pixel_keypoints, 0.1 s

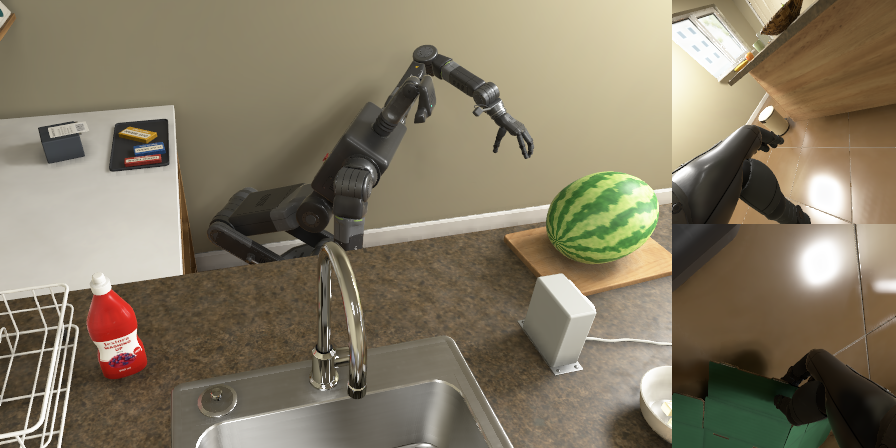R 127 593 2002, -56 80 -21, 59 56 59, 0, tips 15 39 123, 21 52 125, 5 51 124, -13 51 122, -28 49 110. L 621 -254 2001, 12 87 48, -77 -23 60, 96, tips 16 12 123, 21 -104 125, 4 -107 125, -13 -107 121, -28 -104 102. Base. Camera 1740, 2 -81 -59

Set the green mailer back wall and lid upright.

R553704500533746500536749500t506533482i499480490m500490495r501492496l500500500 L674344500t500500500i500499500m500500500r500500500l500500500 B500500500
